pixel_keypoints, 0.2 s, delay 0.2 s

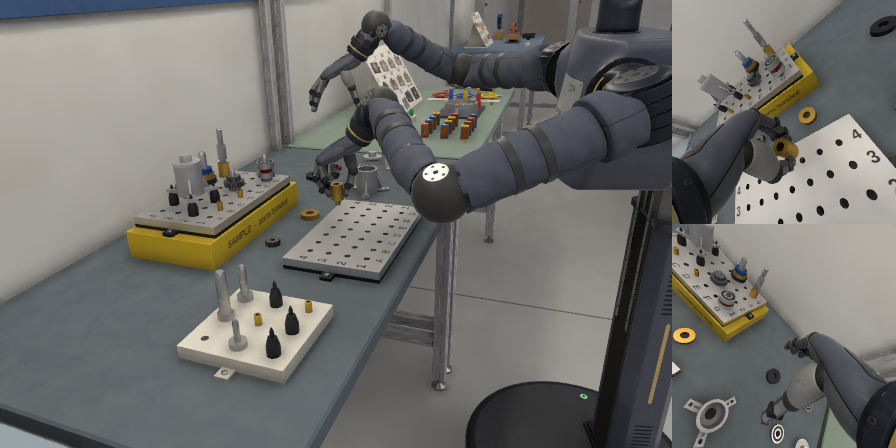R 2 -305 1406, 4 92 40, -99 -1 13, 96, tips 15 -12 123, 21 106 124, 4 106 125, -13 107 122, -28 104 102. L 4 -74 1197, 5 92 40, 95 9 -31, 20, tips 15 -30 123, 24 -66 125, 6 -65 124, -10 -42 56, -22 -42 51. Base. Camera 504, -4 -92 -40

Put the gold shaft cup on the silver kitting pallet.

R498253500t500500500i500500500m500500500r500500500l500500500 L512372556519448556509446552t502480493i498512496m500509496r500500500l501500501 B500500500
